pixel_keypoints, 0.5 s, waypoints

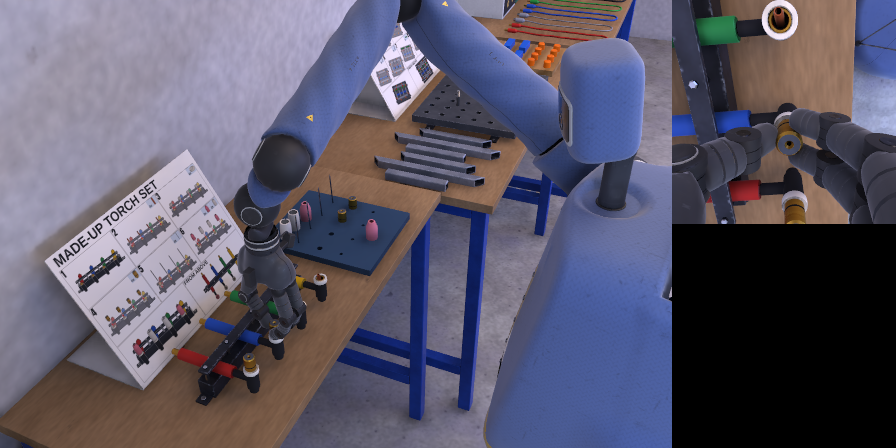R -117 182 1325, 5 81 58, 83 30 -48, 7, tips 0 -16 176, 15 13 178, -15 15 177. Base. Camera 998, -5 -81 -58

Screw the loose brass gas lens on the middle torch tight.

R432570500439639502438650499t500513495i500493497m500491496 B500501500
